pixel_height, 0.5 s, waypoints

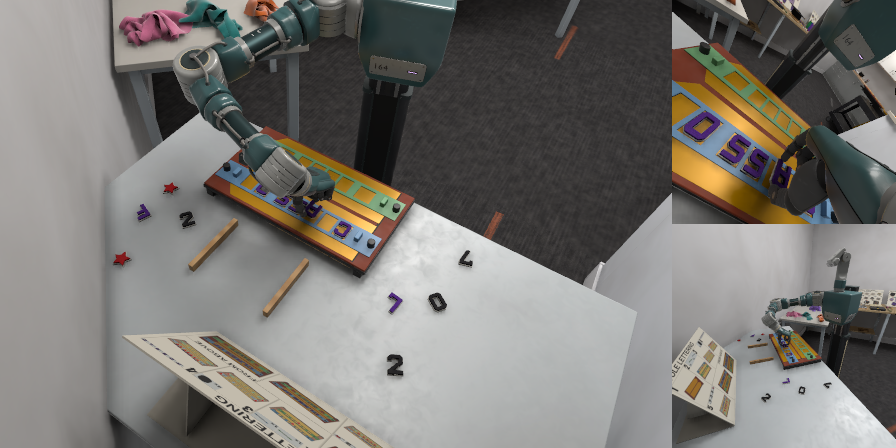R -7 851 701, 6 100 -5, 53 1 85, 23, tips 15 21 124, 15 73 125, 7 45 63, -10 43 56, -22 41 51. Base. Camera 886, 5 79 61, 100 -6 0

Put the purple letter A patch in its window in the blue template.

R309207024499500499485t501510498i501490498m500500500r500500500l501499501 B500500500
